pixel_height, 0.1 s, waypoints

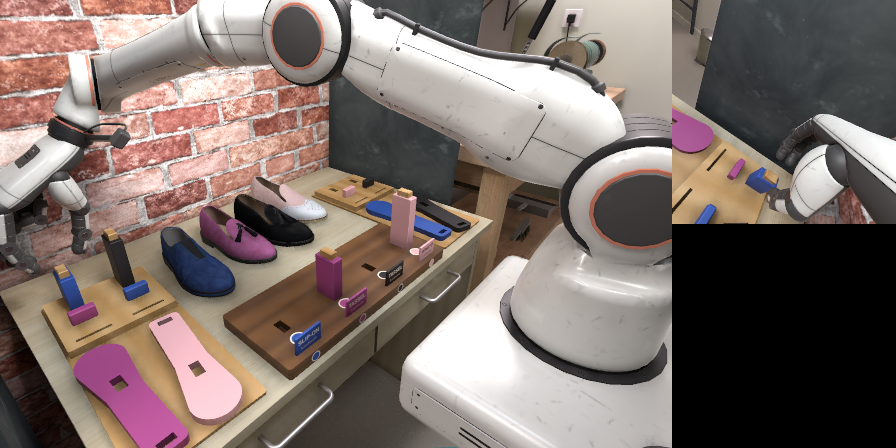R -480 364 571, -6 100 5, -71 0 -70, 50, tips 21 31 177, 34 102 178, 9 102 178, -14 57 94, -31 56 84. Base. Camera 495, 0 48 88, 100 0 0

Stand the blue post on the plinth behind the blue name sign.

R055256122501500499493t500506500i500494500m500495500r500500500l500500500 B500500500
